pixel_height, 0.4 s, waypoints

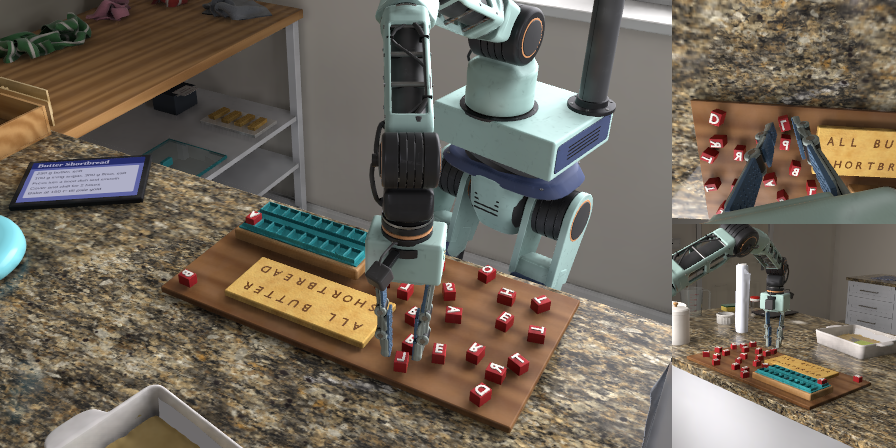R 77 725 807, 0 100 0, -98 0 21, 29. Base. Camera 785, -1 55 83, 100 2 0

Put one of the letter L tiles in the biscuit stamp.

R400349043500500500500 B500500500
